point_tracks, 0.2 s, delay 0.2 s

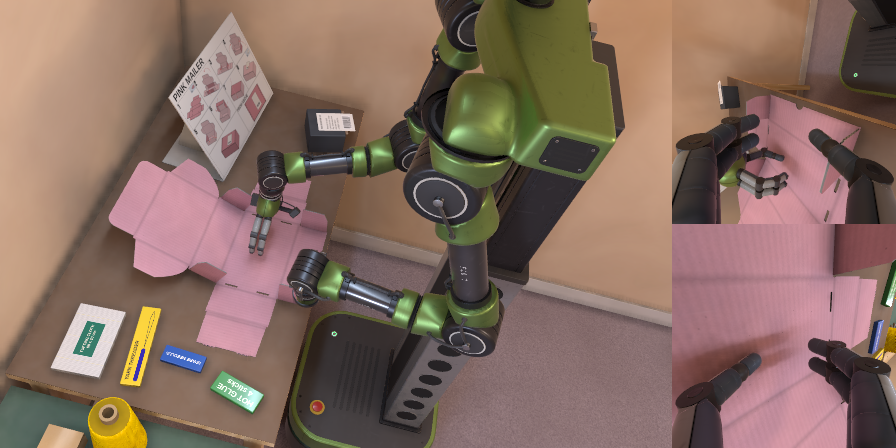R -202 54 1619, -24 92 31, -9 30 -95, 51, tips 0 -33 145, 12 34 147, -12 34 147. L -52 116 1495, 9 -22 97, -22 95 24, 53, tips 0 36 145, 12 -35 146, -12 -35 146. Base. Camera 1372, 14 -60 -79
0: (268.1, 201.2, 1.582)
1: (261.5, 239.0, 1.652)
2: (255.8, 247.8, 1.585)
3: (0.000, -0.033, 0.145)
4: (0.012, 0.034, 0.147)
5: (-0.012, 0.034, 0.147)
10: (307.2, 286.3, 1.378)
11: (310.6, 284.3, 1.503)
12: (317.1, 256.5, 1.486)
13: (0.000, 0.036, 0.145)
14: (0.012, -0.035, 0.146)
15: (-0.012, -0.035, 0.146)
base: (0.000, 0.000, 0.000)

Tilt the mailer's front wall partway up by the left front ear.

0: (268.5, 203.9, 1.593)
1: (263.2, 240.1, 1.677)
2: (255.3, 252.2, 1.580)
3: (0.000, -0.064, 0.145)
4: (0.012, 0.035, 0.147)
5: (-0.012, 0.035, 0.147)
10: (310.5, 305.0, 1.428)
11: (316.1, 287.9, 1.550)
12: (321.6, 264.4, 1.513)
14: (0.012, -0.035, 0.147)
15: (-0.012, -0.035, 0.147)
